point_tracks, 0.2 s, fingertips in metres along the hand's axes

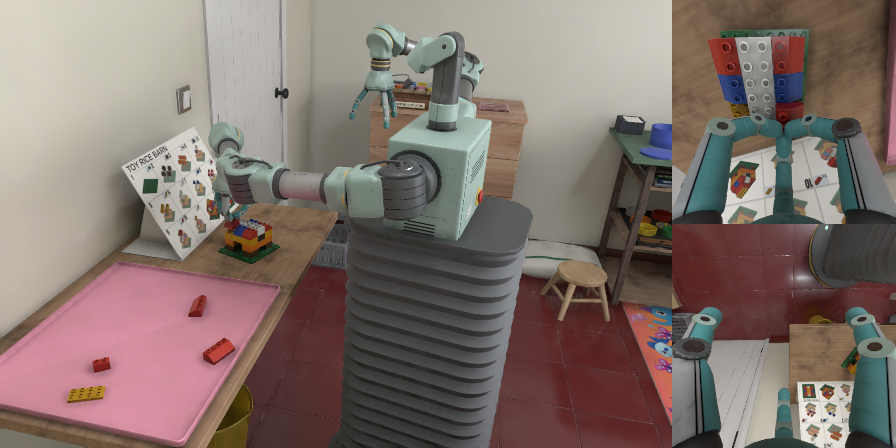R 131 -335 1776, -3 90 43, -70 29 -65, 142, tips 0 -82 147, 71 41 147, -71 41 147. L -300 -15 1612, -2 91 42, -8 42 -91, 4, tips 0 10 133, 9 -6 132, -8 -5 132. Base. Camera 777, 3 -91 -42
0: (378.7, 78.0, 1.724)
1: (392.8, 112.5, 1.829)
2: (359.2, 121.0, 1.723)
3 thumb: (0.000, -0.082, 0.147)
4 index: (0.071, 0.041, 0.147)
5 middle: (-0.071, 0.041, 0.147)
10: (227.8, 178.5, 1.562)
11: (229.2, 219.6, 1.601)
12: (231.2, 216.2, 1.623)
13 thumb: (0.000, 0.010, 0.133)
14 index: (0.009, -0.006, 0.132)
15 middle: (-0.008, -0.005, 0.132)
base: (0.000, 0.000, 0.000)

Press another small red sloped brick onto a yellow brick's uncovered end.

0: (378.7, 78.0, 1.724)
1: (392.8, 112.5, 1.828)
2: (359.3, 121.0, 1.723)
10: (228.6, 181.0, 1.565)
11: (230.1, 221.7, 1.606)
12: (231.8, 218.8, 1.625)
13 thumb: (0.000, 0.006, 0.130)
14 index: (0.003, -0.002, 0.128)
15 middle: (-0.003, -0.002, 0.128)
